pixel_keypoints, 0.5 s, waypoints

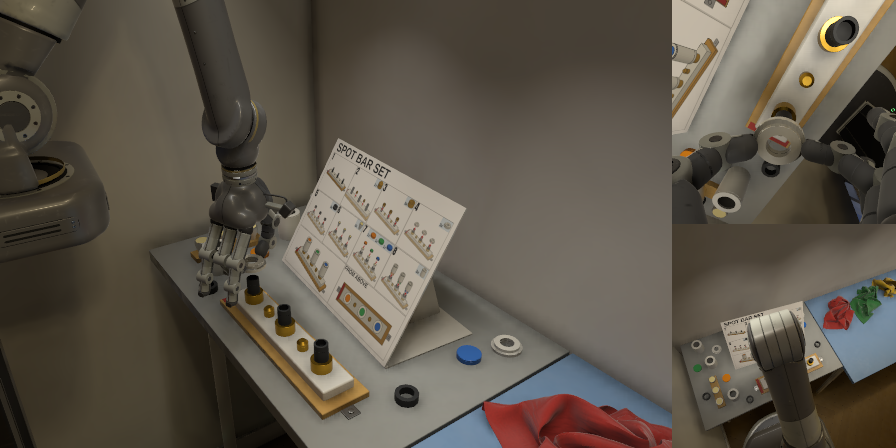R -160 74 1089, 2 86 51, -49 45 -75, 41, tips 0 -38 159, 30 94 176, 0 27 159, -30 95 176. Camera 664, -2 -90 -45

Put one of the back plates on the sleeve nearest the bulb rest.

R407481507422556500407574510t500507497i500500500m500492498r500500500
